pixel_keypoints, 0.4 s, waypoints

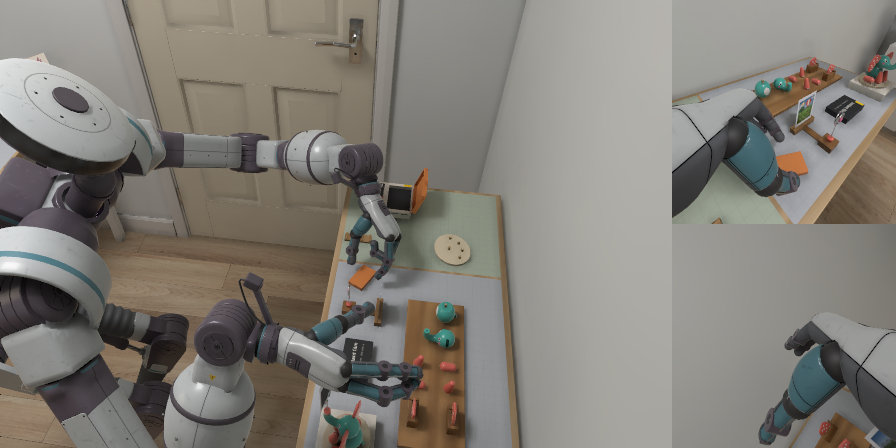R 80 184 880, 89 -16 43, 43 60 -68, 119, tips 21 -14 152, 30 130 154, 6 130 155. L 73 99 1349, -32 90 30, -81 -42 40, 35, tips 21 -20 153, 21 -96 154, 9 -54 93. Base. Camera 1874, 0 -69 -73

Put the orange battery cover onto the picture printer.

R481704500t500500500i500500500 L545506512518562513539580511t500501500i500500500m500500500
